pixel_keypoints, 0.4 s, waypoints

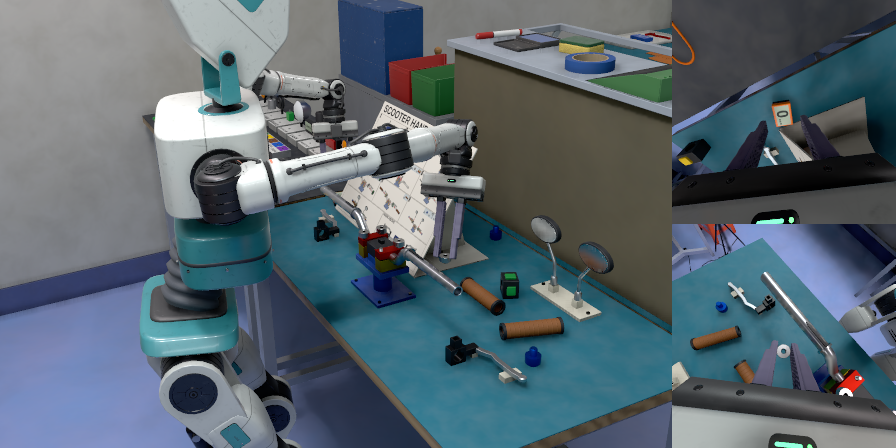R 233 61 1708, -13 99 -7, -94 -10 33, 23. L 8 -136 2371, 7 98 17, 99 -9 10, 62. Base. Camera 930, -5 -91 -41

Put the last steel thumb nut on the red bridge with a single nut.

R588435503601517506592518496 L499370500515429500488432500 B500500500
